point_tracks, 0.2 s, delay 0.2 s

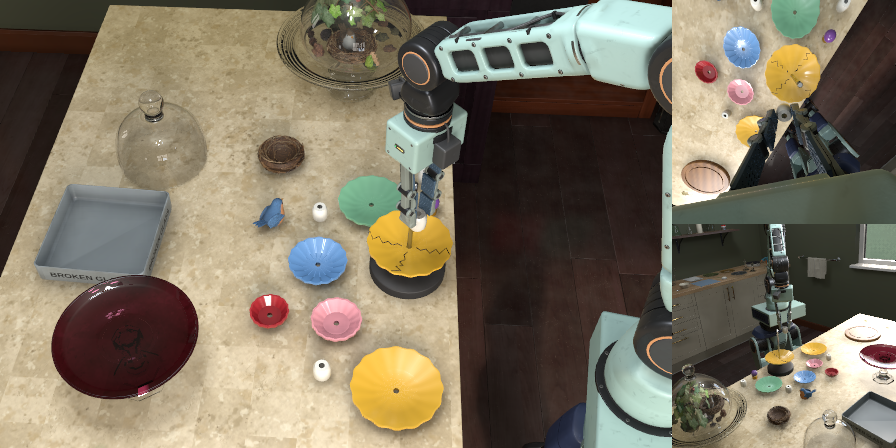R 121 -25 1224, 1 64 77, 77 -50 41, 26. Base. Camera 1143, 0 -64 -77
0: (423.1, 148.3, 1.132)
1: (405.7, 213.8, 1.215)
2: (428.3, 198.6, 1.234)
base: (0.000, 0.000, 0.000)

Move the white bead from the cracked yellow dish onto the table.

0: (420.8, 213.7, 1.175)
1: (405.5, 271.6, 1.259)
2: (424.4, 258.2, 1.275)
